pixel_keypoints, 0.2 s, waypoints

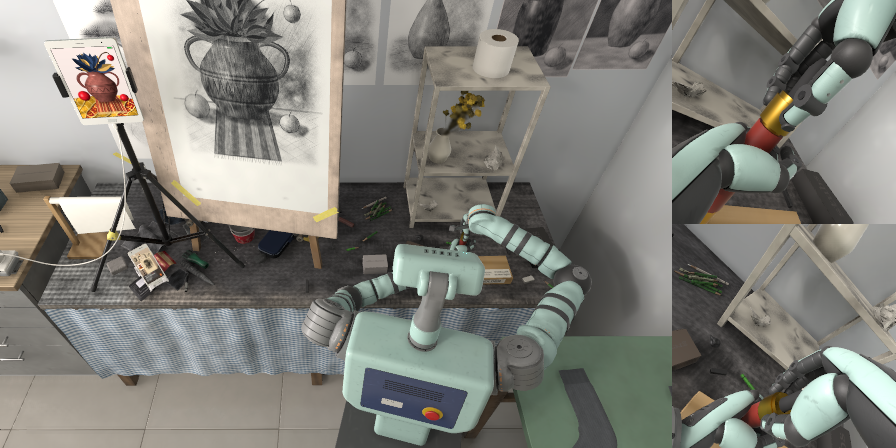R 428 36 1550, 0 68 73, 15 -72 67, 18, tips 11 22 104, 20 52 105, 5 55 105. L 481 80 1588, 100 6 7, 0 72 -69, 0, tips 29 -55 86, 17 -33 55, 5 -33 54. Base. Camera 1382, 0 -66 -75

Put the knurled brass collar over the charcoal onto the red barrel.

R634477500625518505628511496t502523492i498490497m500487495 L605530500639537500638530500t500499499i501492492m501492495 B500500500
